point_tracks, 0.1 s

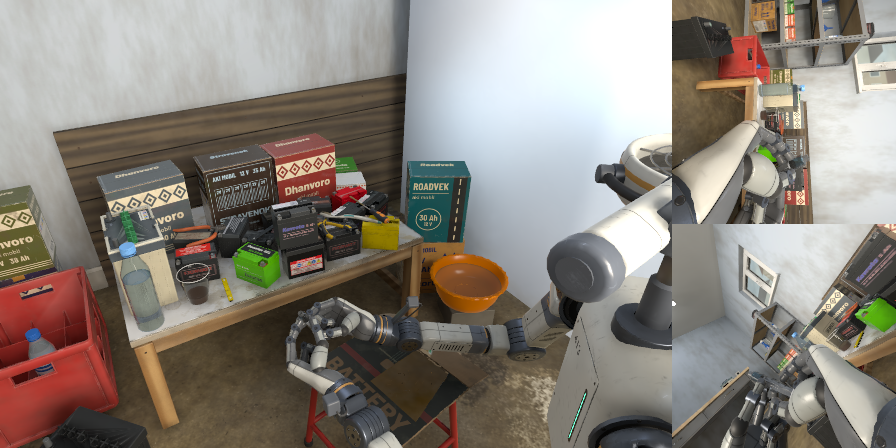R -44 207 902, -74 20 -64, -60 -62 50, 14, tips 15 26 124, 16 67 125, 7 44 71, -10 42 63, -21 39 56. L -57 197 875, -4 -85 52, 91 -24 -33, 10, tips 15 -34 124, 24 -58 125, 7 -59 125, -10 -43 56, -22 -42 51. Camera 1107, -3 -86 -51
0: (355.4, 306.1, 0.980)
1: (318.2, 331.2, 0.894)
2: (308.5, 318.9, 0.911)
3: (0.015, 0.026, 0.124)
4: (0.016, 0.067, 0.125)
5: (0.007, 0.044, 0.071)
6: (-0.010, 0.042, 0.063)
7: (-0.021, 0.039, 0.056)
10: (306.0, 387.1, 0.812)
11: (312.5, 322.1, 0.870)
12: (299.1, 324.6, 0.880)
13: (0.015, -0.034, 0.124)
14: (0.024, -0.058, 0.125)
15: (0.007, -0.059, 0.125)
16: (-0.010, -0.043, 0.056)
17: (-0.022, -0.042, 0.051)

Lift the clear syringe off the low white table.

0: (355.3, 306.1, 0.979)
1: (318.2, 331.1, 0.894)
2: (308.4, 318.8, 0.911)
4: (0.016, 0.068, 0.126)
5: (0.007, 0.043, 0.074)
6: (-0.010, 0.041, 0.064)
7: (-0.021, 0.038, 0.059)
10: (305.9, 387.3, 0.812)
11: (310.3, 322.6, 0.871)
12: (301.2, 324.3, 0.878)
13: (0.018, -0.057, 0.114)
14: (0.021, -0.045, 0.120)
15: (0.006, -0.047, 0.119)
17: (-0.021, -0.041, 0.051)
